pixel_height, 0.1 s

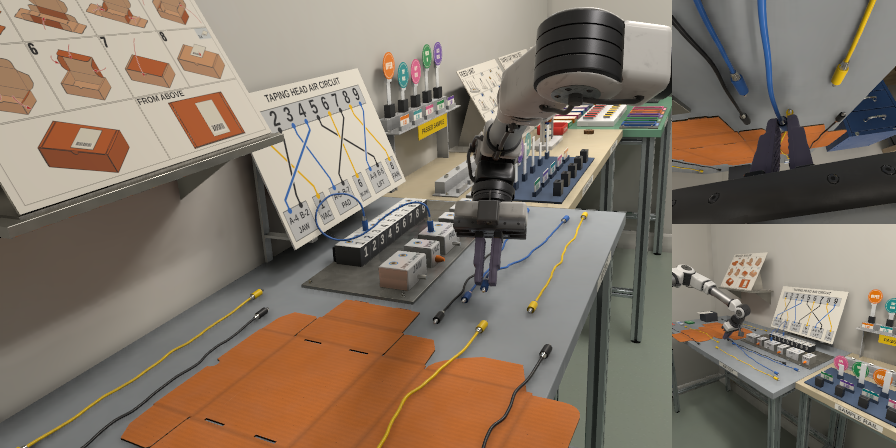R 200 403 925, -23 76 -60, 94 1 -34, 10. Base. Camera 458, -3 30 95, 100 9 0

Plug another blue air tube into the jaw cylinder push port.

R472274072516466497490 B500500500
